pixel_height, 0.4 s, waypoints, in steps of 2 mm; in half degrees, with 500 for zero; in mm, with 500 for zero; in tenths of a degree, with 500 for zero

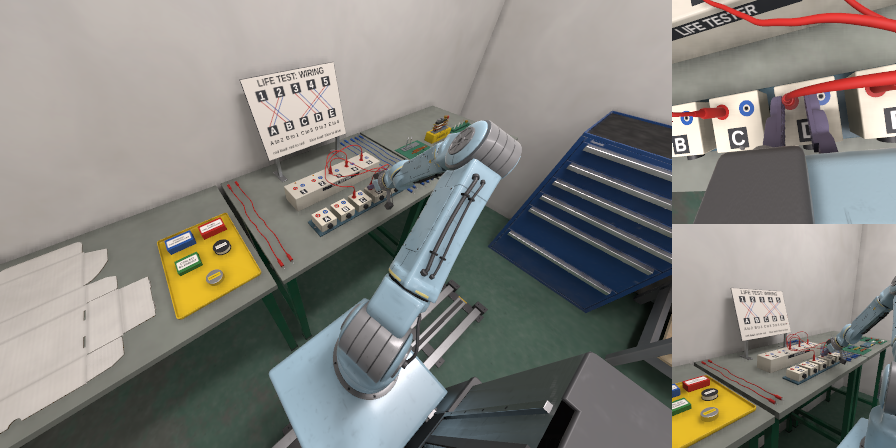R 145 583 733, -43 70 57, 80 1 60, 21. Base. Camera 1498, 0 74 67, 100 0 0

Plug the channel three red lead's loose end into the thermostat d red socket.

R372184466500500500500 B500500500
